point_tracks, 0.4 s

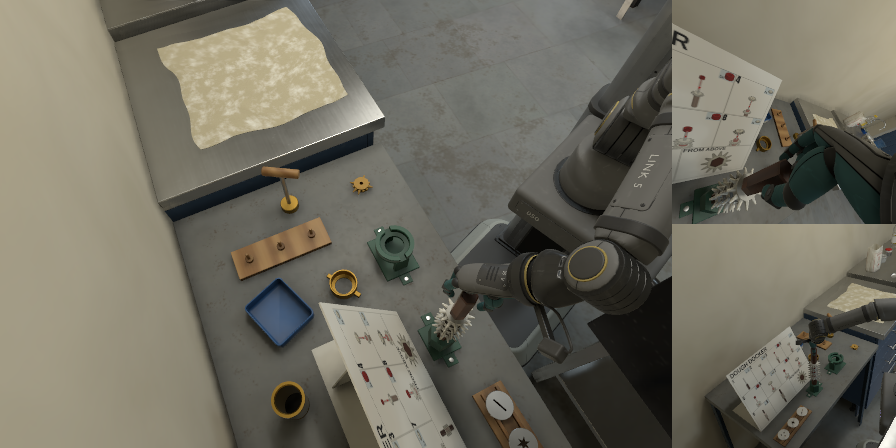R 194 112 638, 6 46 88, -89 -38 26, 21, tips 12 16 104, 12 63 105, 6 36 62. Camera 888, -5 -47 -88
0: (485.6, 268.5, 0.532)
1: (478.7, 304.3, 0.632)
2: (452.1, 292.4, 0.643)
3: (0.012, 0.016, 0.104)
4: (0.012, 0.063, 0.105)
5: (0.006, 0.036, 0.062)

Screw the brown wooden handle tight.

0: (487.7, 267.3, 0.532)
1: (478.3, 291.0, 0.641)
2: (454.8, 303.5, 0.634)
5: (0.006, 0.037, 0.061)
